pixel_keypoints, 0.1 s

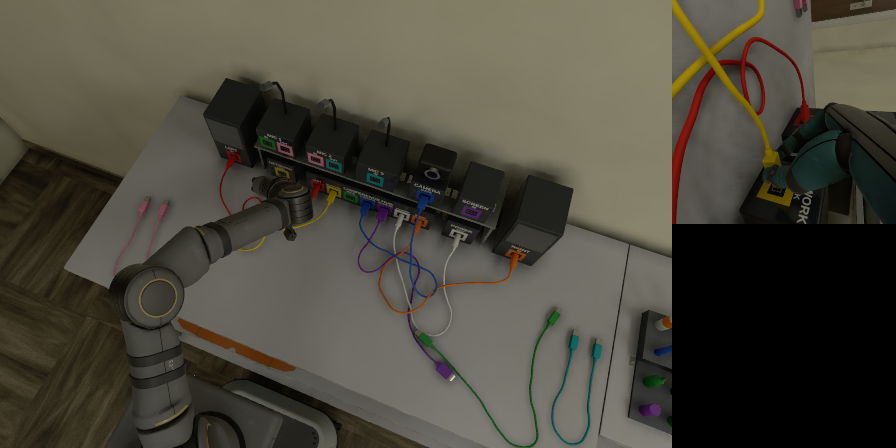R -139 -88 1106, 21 -16 96, -93 -32 15, 2, tips 12 28 105, 13 49 106, 6 38 52. Base. Camera 1000, -1 -42 -91

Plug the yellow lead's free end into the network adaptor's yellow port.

R420447501442443502435439501t502515495i503483494m500500500
